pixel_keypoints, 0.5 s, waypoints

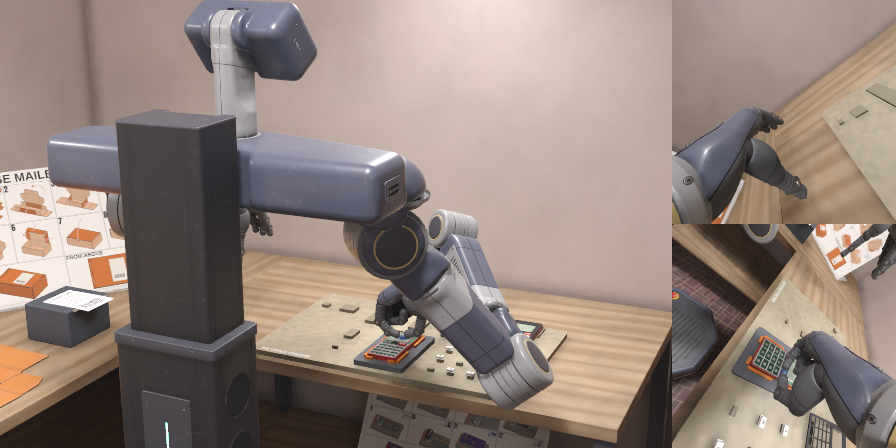R 121 209 1854, 13 95 29, -86 -4 52, 2, tips 17 34 107, 18 57 108, 7 44 69, -9 41 62, -21 40 56. L -166 42 2036, 13 86 49, -43 49 -76, 96, tips 15 12 123, 21 -106 124, 4 -106 125, -13 -107 122, -28 -104 102. Base. Camera 760, -2 -96 -28

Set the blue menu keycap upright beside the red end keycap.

R547578511561668512553667510t500502499i500498499m500500500r500500500l500500501 L406451500 B500500500
